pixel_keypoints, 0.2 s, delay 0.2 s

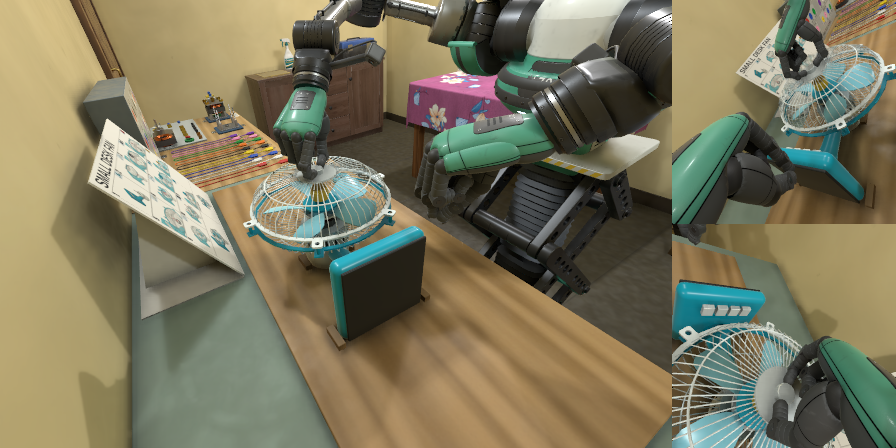R -34 -85 531, 8 82 57, -31 56 -77, 9, tips 18 29 107, 18 63 109, 6 45 63, -10 43 55, -22 42 51. L 125 -16 373, -14 76 64, 93 32 -18, 0, tips 15 -40 124, 17 -52 125, 6 -44 68, -10 -41 60, -21 -40 55. Base. Camera 1246, -9 -82 -57

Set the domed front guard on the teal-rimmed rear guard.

R471328512482429504478438517t500509495i502490495m500500501r500500500l500500500 L644334500t501497499i501504499m500500500r500500500l501501500 B500500500
